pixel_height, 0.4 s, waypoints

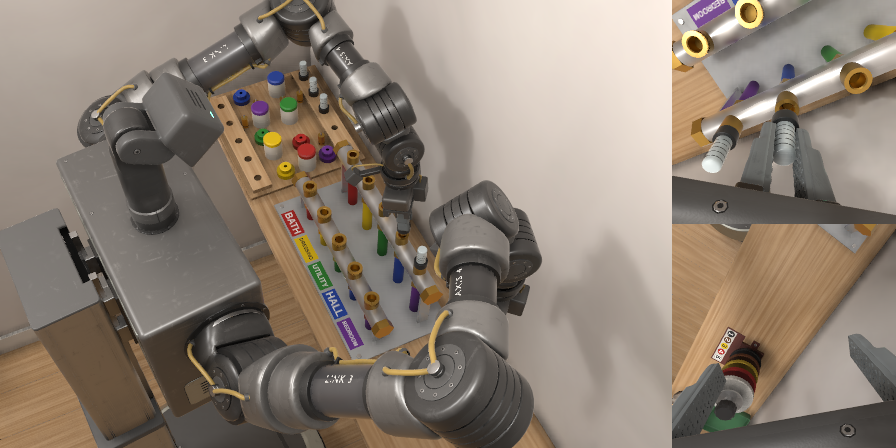R 207 1035 564, 0 100 0, 34 0 94, 110. L 118 1204 882, 12 99 -4, 25 1 97, 17. Base. Camera 1422, -1 81 59, 100 1 0

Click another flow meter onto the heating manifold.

R483324387 L404220211500500500492 B500500500
